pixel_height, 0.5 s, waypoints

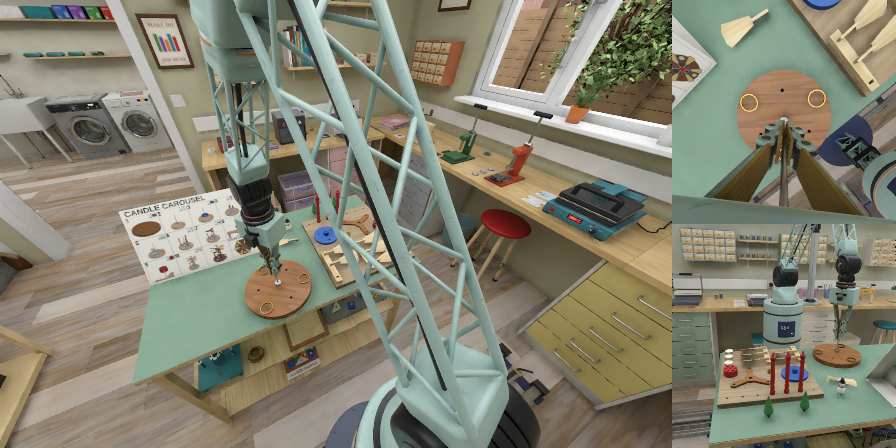R -219 635 498, 0 100 0, 91 0 -42, 5. Base. Camera 758, 0 65 76, 100 0 0

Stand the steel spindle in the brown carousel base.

R274270112500500500495 B500500500
